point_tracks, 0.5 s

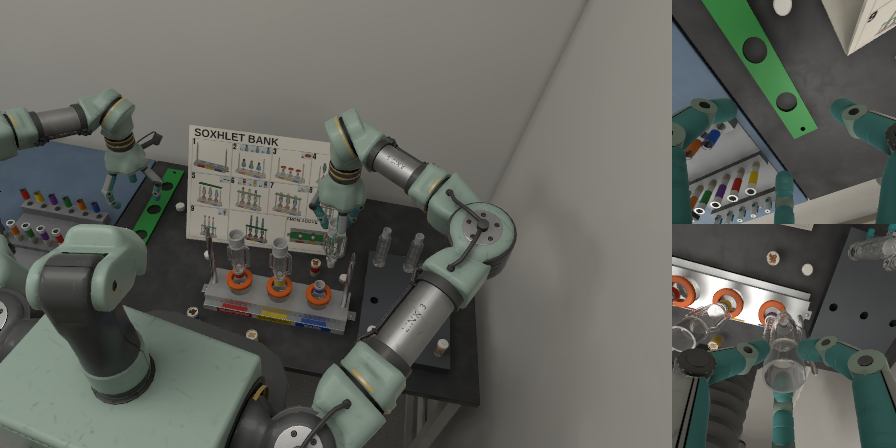R 1 8 981, -10 66 74, 91 37 -21, 28, tips 0 -22 146, 19 11 146, -19 10 146. L -493 -78 1165, -10 67 74, 99 17 -1, 87, tips 0 52 146, 45 -26 146, -45 -26 146. Base. Camera 1008, 10 -67 -74
0: (341.6, 184.8, 0.892)
1: (324.9, 222.5, 0.986)
2: (345.9, 231.0, 0.976)
3: (0.000, -0.022, 0.146)
4: (0.019, 0.011, 0.146)
5: (-0.019, 0.010, 0.146)
10: (123.4, 153.5, 1.077)
11: (156.0, 194.9, 1.165)
12: (113.1, 187.7, 1.166)
13: (0.000, 0.052, 0.146)
14: (0.045, -0.026, 0.146)
15: (-0.045, -0.026, 0.146)
base: (0.000, 0.000, 0.000)

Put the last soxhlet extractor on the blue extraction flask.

0: (329.1, 202.5, 0.891)
1: (316.4, 239.9, 0.983)
2: (330.8, 246.0, 0.976)
3: (0.000, -0.015, 0.144)
4: (0.010, 0.005, 0.142)
5: (-0.011, 0.005, 0.142)
10: (123.6, 153.5, 1.076)
11: (156.2, 194.9, 1.164)
12: (113.1, 187.7, 1.166)
15: (-0.045, -0.025, 0.146)
